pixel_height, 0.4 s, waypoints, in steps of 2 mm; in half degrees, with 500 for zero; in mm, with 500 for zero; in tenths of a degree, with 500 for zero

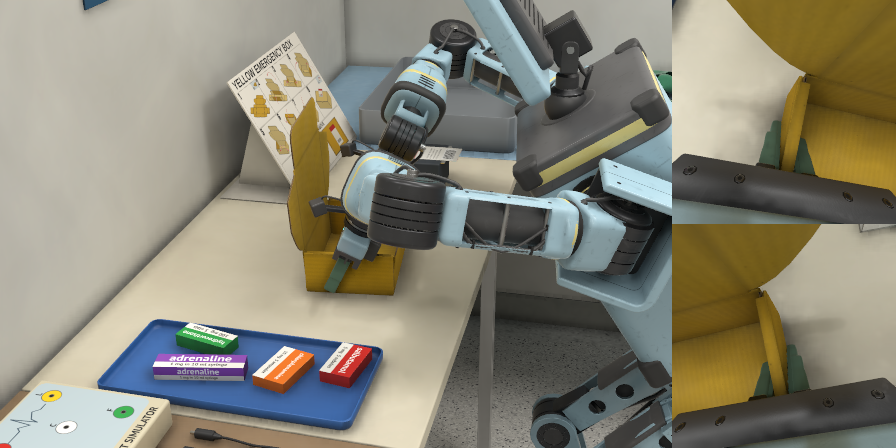R 8 820 1734, -43 90 7, 18 1 98, 10. L -39 820 1509, -43 90 8, 17 -1 99, 10. Base. Camera 1690, -2 42 91, 100 4 0

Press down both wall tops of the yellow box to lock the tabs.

R353230429501500503510 L331288429500500504510 B500500500
